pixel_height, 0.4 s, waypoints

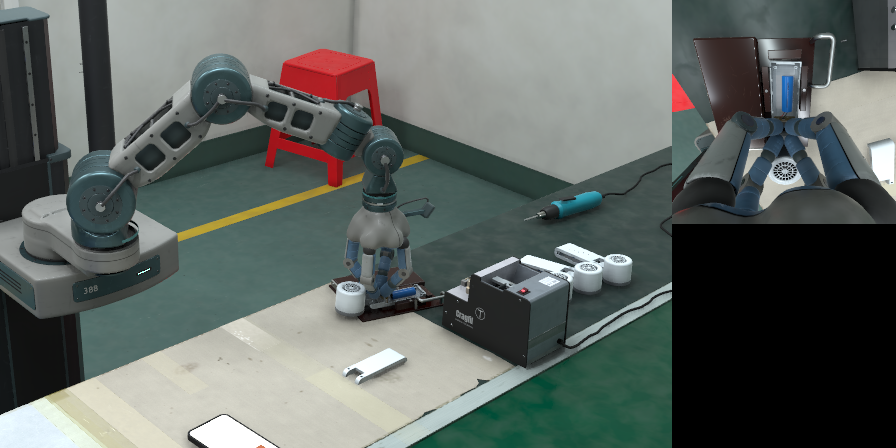R 100 922 1733, 2 100 1, -37 2 -93, 10, tips 0 -15 156, 15 0 156, 0 14 156, -14 0 156. Camera 964, 1 42 91, 100 -3 0

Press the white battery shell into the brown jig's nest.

R373299016500500502490t500512494i482500490m500483491r516500491
